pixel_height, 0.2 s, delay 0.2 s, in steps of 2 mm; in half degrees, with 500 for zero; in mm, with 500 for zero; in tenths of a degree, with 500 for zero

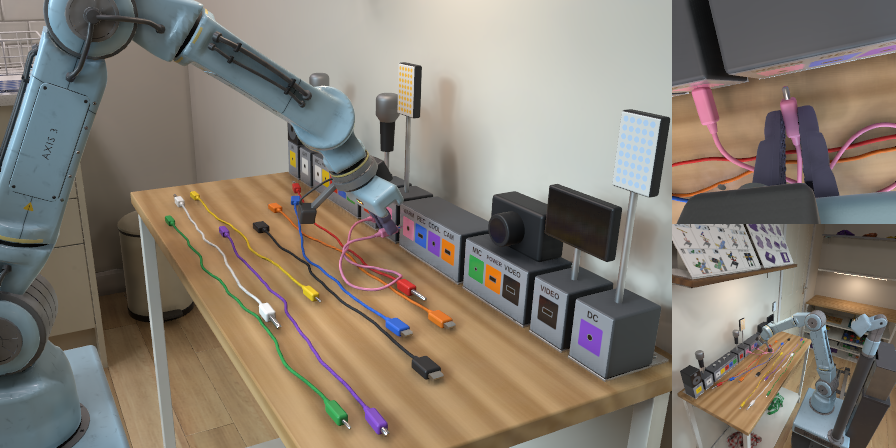R 71 357 992, 46 86 21, 43 -1 -90, 11. Base. Camera 1211, 0 34 94, 100 1 0

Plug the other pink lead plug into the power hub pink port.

R385223426497500507489 B500500500
